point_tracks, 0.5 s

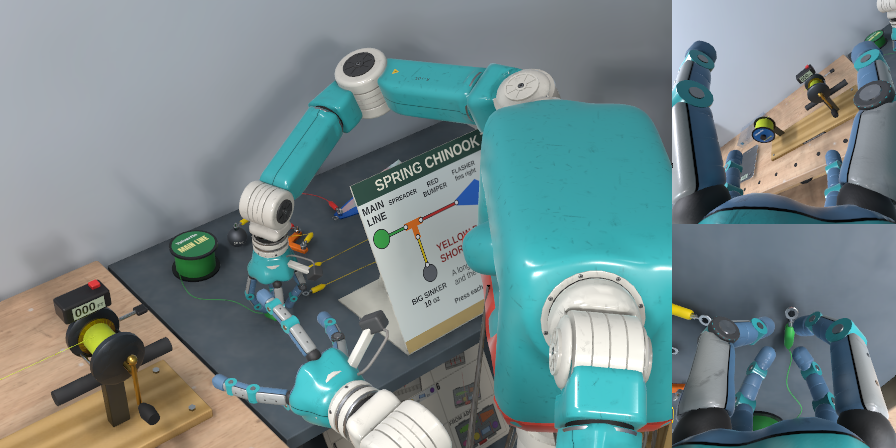R -103 140 1946, 5 80 60, -97 17 -15, 27, tips 0 -20 123, 20 0 123, 0 20 123, -20 0 123. L -68 141 1247, -64 -37 68, 76 -42 49, 126, tips 0 73 123, 73 0 123, 0 -73 123, -73 0 123. Base. Camera 1258, -3 -82 -57
0: (270.4, 249.5, 1.874)
1: (289.2, 301.1, 1.949)
2: (262.6, 305.9, 1.942)
3: (0.000, -0.020, 0.123)
4: (0.020, 0.000, 0.123)
5: (0.000, 0.020, 0.123)
6: (-0.020, 0.000, 0.123)
10: (343.6, 400.4, 1.165)
11: (324.5, 319.0, 1.283)
12: (220.9, 381.8, 1.211)
13: (0.000, 0.073, 0.123)
14: (0.073, 0.000, 0.123)
15: (0.000, -0.073, 0.123)
16: (-0.073, 0.000, 0.123)
base: (0.000, 0.000, 0.000)

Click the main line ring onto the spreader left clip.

0: (262.8, 255.1, 1.876)
1: (284.1, 305.0, 1.953)
2: (257.1, 309.5, 1.950)
4: (0.021, 0.000, 0.123)
5: (0.000, 0.021, 0.123)
6: (-0.020, 0.000, 0.124)
10: (343.3, 400.7, 1.165)
11: (324.2, 319.2, 1.282)
12: (220.6, 382.1, 1.211)
